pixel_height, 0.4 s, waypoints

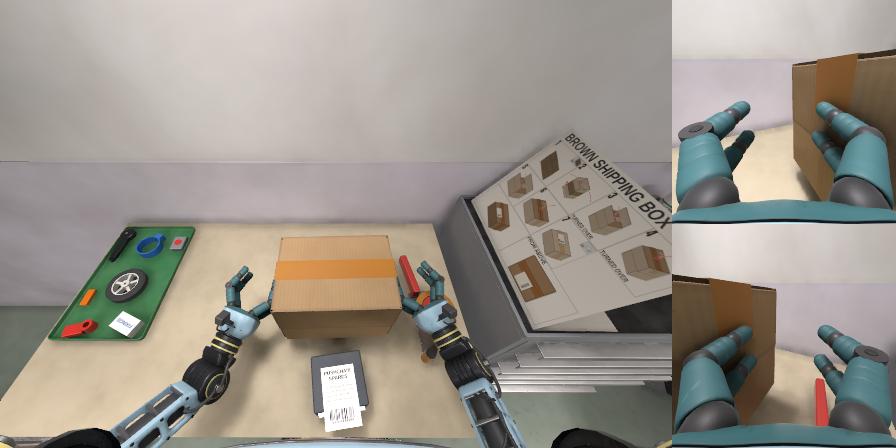R 180 551 300, -40 -12 91, 91 -6 40, 67, tips 18 -40 131, 19 43 131, -19 43 131, -19 -40 131. L -182 552 289, 35 -13 93, 94 5 -35, 68, tips 18 41 131, 19 -43 131, -19 -43 131, -19 41 131. Base. Head 0 50. Camera 731, 0 76 65, 100 0 0

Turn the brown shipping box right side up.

R407275181500500500509t501490500m500500500r500490499 L261279179500500500508t500508500i500500500m500500500r500508500 B500500500
